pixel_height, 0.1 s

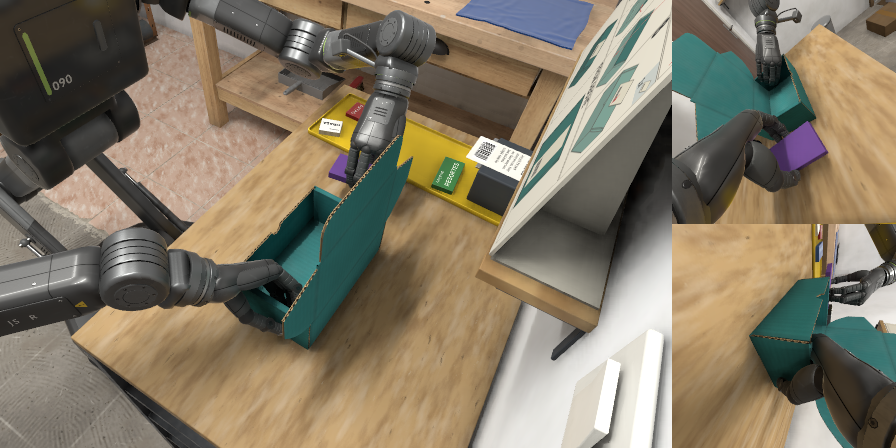R -42 583 291, 56 73 -38, 50 7 86, 5, tips 12 40 122, 19 59 125, 5 59 124, -12 58 122, -28 60 109. L 84 536 558, 3 100 -5, 38 3 92, 50, tips 15 -12 124, 24 -78 125, 7 -78 125, -10 -41 57, -21 -40 52. Base. Camera 611, 5 77 63, 100 -7 0

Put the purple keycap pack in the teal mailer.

R279323028500500500496t502517493i500489496m500495498r500497498l500500500 L358168113500507500486t501481498i499508499m500509498r499499499l500500499 B500500500
